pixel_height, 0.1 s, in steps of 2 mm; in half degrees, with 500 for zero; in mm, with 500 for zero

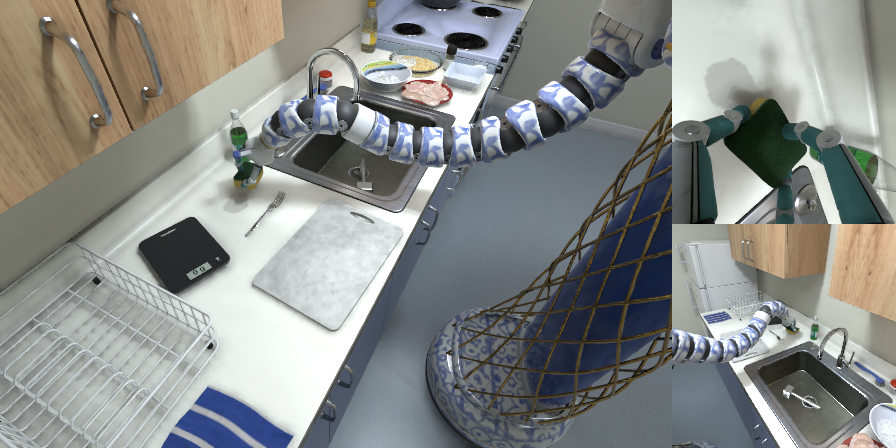R -272 737 911, -60 78 15, -16 -31 94, 57, tips 0 -50 147, 5 3 144, -45 28 147. Camera 1677, 1 73 68, 100 -2 0

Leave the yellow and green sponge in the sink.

R241160487500500500485t500503501i499499499m504495500
